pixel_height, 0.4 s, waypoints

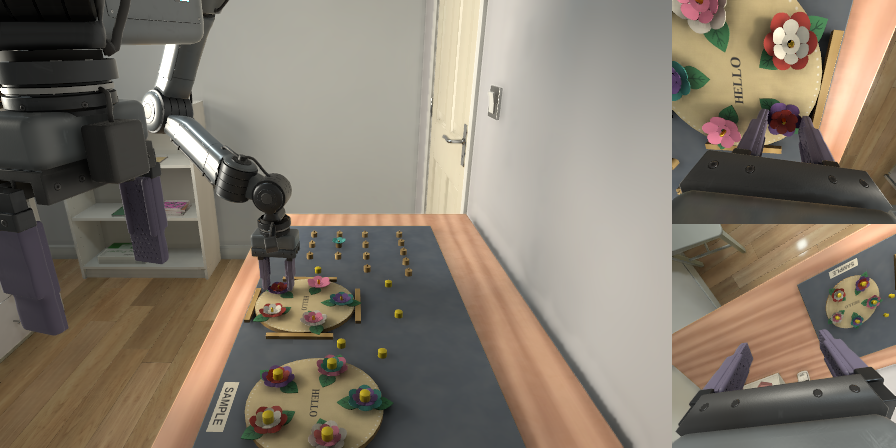R -175 157 297, 0 100 0, 30 0 96, 94. L -134 487 881, 0 100 0, -99 0 13, 44. Base. Camera 530, 0 37 93, 100 1 0

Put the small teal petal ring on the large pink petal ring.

R102275374 L277279051 B500500500
